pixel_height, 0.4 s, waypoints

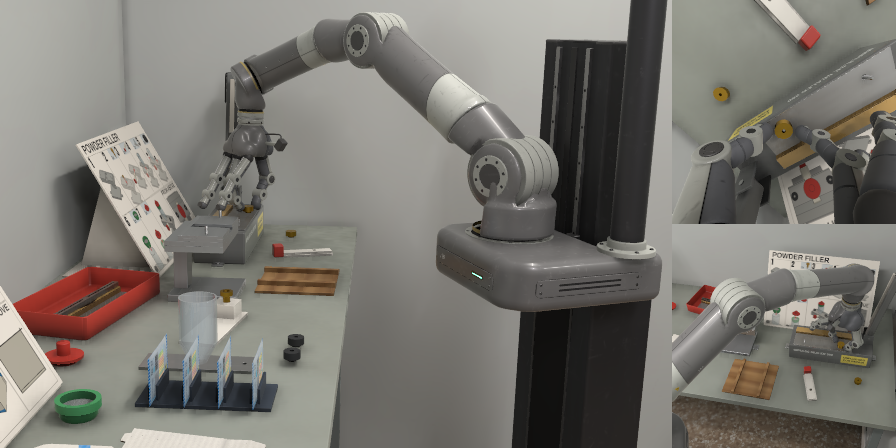R -194 393 1961, -3 100 -4, -62 -5 -78, 29, tips 0 -27 175, 30 114 165, 0 25 178, -30 110 169. Base. Camera 493, 0 22 98, 100 -2 0

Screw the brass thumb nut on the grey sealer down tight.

R247201098500441500486t500506499i500510492m500493499r500514489 B500500500
